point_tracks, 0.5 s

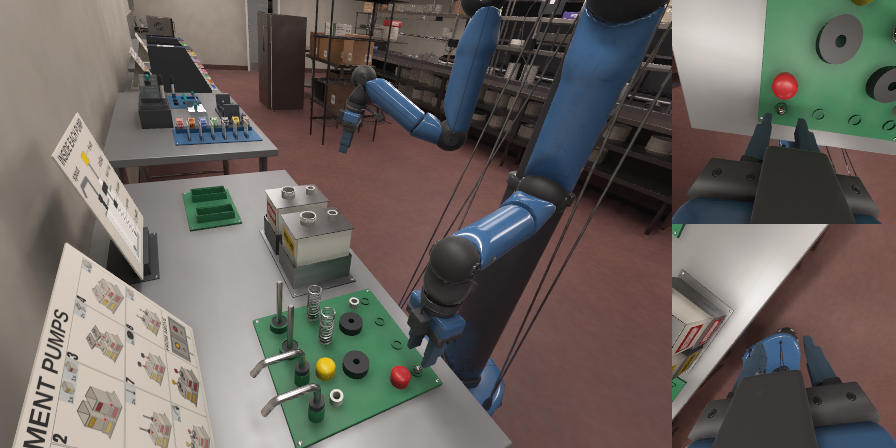R 31 -266 1146, -25 81 54, 21 -50 84, 54. L 166 245 647, -9 85 53, -42 -51 75, 34. Base. Camera 589, 9 -85 -52
0: (353.7, 110.6, 1.081)
1: (341.9, 148.5, 1.115)
2: (346.0, 142.0, 1.177)
10: (436.8, 305.4, 0.584)
11: (412.7, 339.0, 0.668)
12: (429.9, 361.5, 0.627)
base: (0.000, 0.000, 0.000)

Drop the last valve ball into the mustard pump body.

0: (353.5, 110.6, 1.081)
1: (341.8, 148.5, 1.115)
2: (345.9, 142.0, 1.177)
10: (436.3, 311.8, 0.589)
11: (412.5, 344.9, 0.672)
12: (430.1, 367.3, 0.631)
base: (0.000, 0.000, -0.001)
